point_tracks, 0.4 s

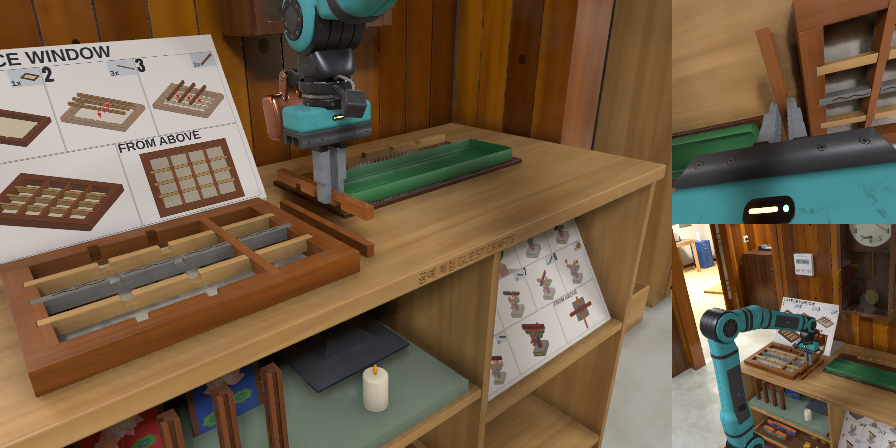R -7 -44 718, 3 92 38, -81 25 -53, 11. Camera 307, -4 -92 -39
0: (326.2, 103.0, 0.672)
1: (338.8, 188.9, 0.726)
2: (320.6, 193.8, 0.710)

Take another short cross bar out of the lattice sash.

0: (348.2, 134.5, 0.709)
1: (356.2, 214.6, 0.761)
2: (345.2, 218.1, 0.750)
